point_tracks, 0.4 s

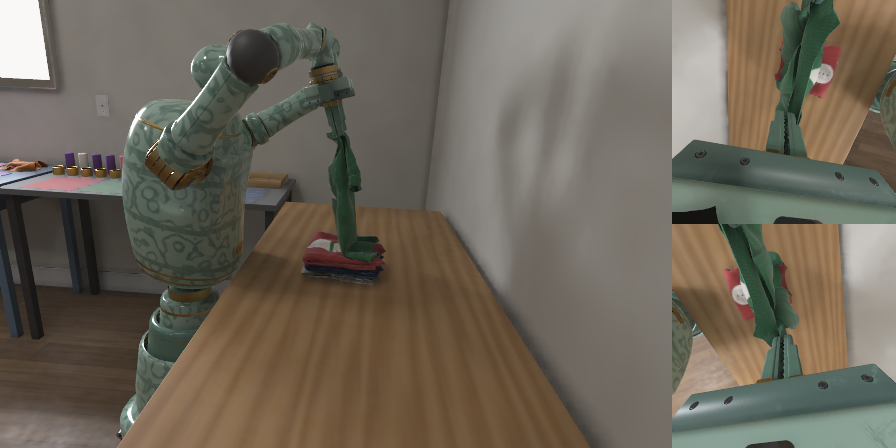R 4 -230 1061, 24 93 27, 96 -19 -20, 3. L 15 -270 1190, 24 95 20, -96 20 19, 3. Base. Camera 501, 5 -95 -30
0: (324.7, 81.0, 1.029)
1: (332.1, 131.4, 1.064)
2: (341.2, 129.2, 1.059)
10: (330.0, 82.3, 1.165)
11: (336.5, 127.1, 1.192)
12: (344.5, 125.1, 1.188)
base: (0.000, 0.000, 0.000)

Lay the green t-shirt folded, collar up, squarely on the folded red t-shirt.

0: (319.6, 91.5, 1.035)
1: (324.4, 141.6, 1.070)
2: (332.3, 140.3, 1.067)
10: (325.3, 92.1, 1.172)
11: (329.7, 136.6, 1.200)
12: (336.8, 135.3, 1.196)
